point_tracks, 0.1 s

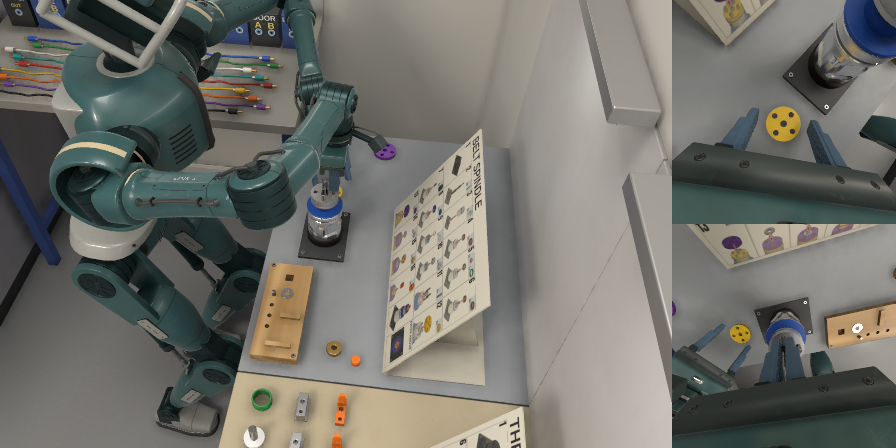R -3 -84 1301, -2 66 75, -12 74 -66, 6. L -10 -103 1483, 19 92 36, -92 29 -26, 68. Base. Camera 1103, 1 -65 -76
0: (334.6, 136.7, 1.211)
1: (334.4, 177.2, 1.310)
2: (332.8, 186.3, 1.292)
10: (320.7, 128.3, 1.440)
11: (313.0, 183.8, 1.472)
12: (348.3, 173.4, 1.495)
base: (0.000, 0.000, 0.000)

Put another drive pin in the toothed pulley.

0: (334.2, 140.8, 1.220)
1: (333.9, 181.7, 1.317)
2: (332.6, 188.8, 1.303)
